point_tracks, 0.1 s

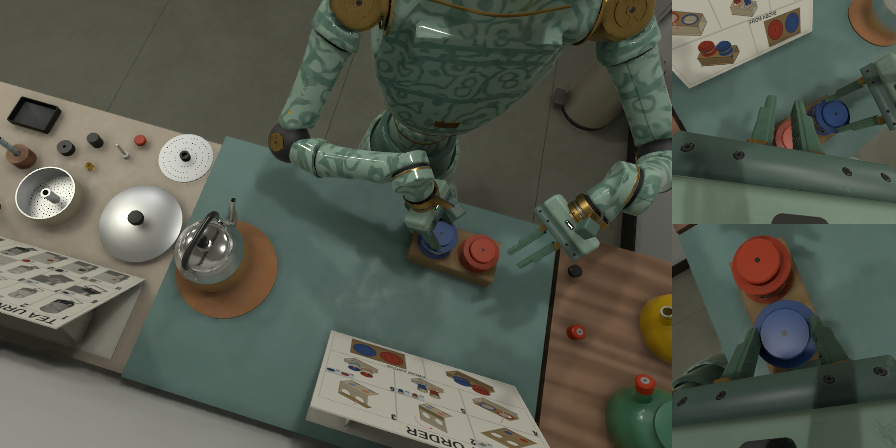R 231 17 967, 45 54 71, -49 81 -31, 57. L 345 60 831, -64 57 51, -51 -82 27, 19. Base. Camera 1019, 5 -34 -94
0: (423.6, 199.1, 0.882)
1: (447.8, 216.7, 0.979)
2: (433.2, 245.5, 0.955)
10: (577.6, 218.2, 0.770)
11: (512.2, 246.4, 0.836)
12: (525.0, 263.5, 0.826)
base: (0.000, 0.000, 0.000)

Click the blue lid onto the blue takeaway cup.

0: (422.7, 201.4, 0.893)
1: (446.6, 219.0, 0.989)
2: (432.4, 247.0, 0.966)
10: (577.6, 218.1, 0.769)
11: (512.2, 246.3, 0.836)
12: (525.0, 263.5, 0.826)
